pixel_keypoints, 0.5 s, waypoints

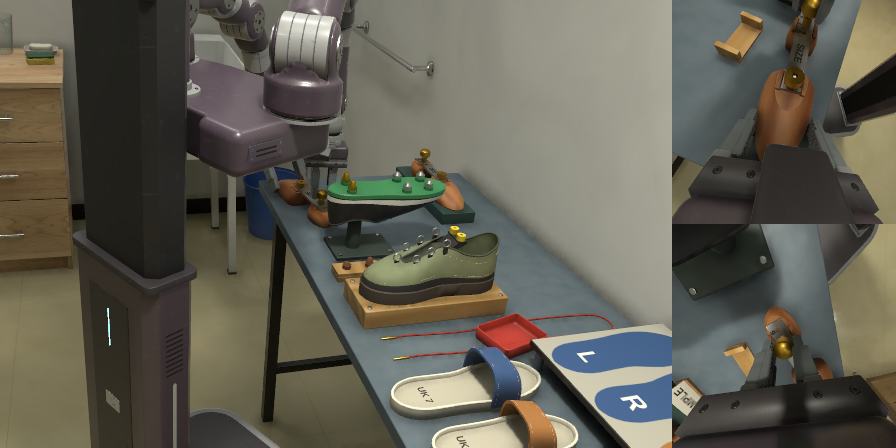R -33 -74 1691, -9 89 45, -98 -1 -18, 26. L -118 -101 1838, 32 93 -20, -83 17 -53, 73. Base. Camera 1563, 10 -89 -44

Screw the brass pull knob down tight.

R490381500487455494483449507 L439376500437443500468435500 B500500500
